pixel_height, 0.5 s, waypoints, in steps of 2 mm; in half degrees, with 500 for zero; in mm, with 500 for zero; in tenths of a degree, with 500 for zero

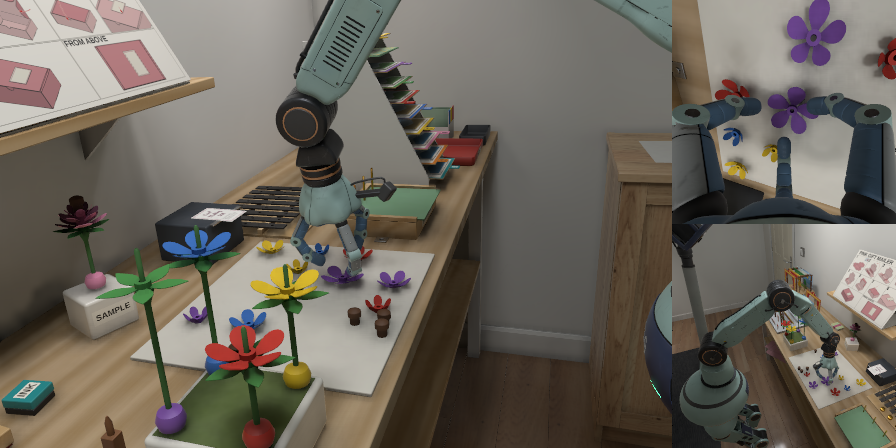R -16 397 877, 14 97 18, -62 22 -75, 57, tips 0 -36 138, 31 18 138, -31 18 137. Base. Camera 1236, -3 36 93, 100 7 0

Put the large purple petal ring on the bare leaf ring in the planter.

R345271409500498500492t500504496i496498494m505497495
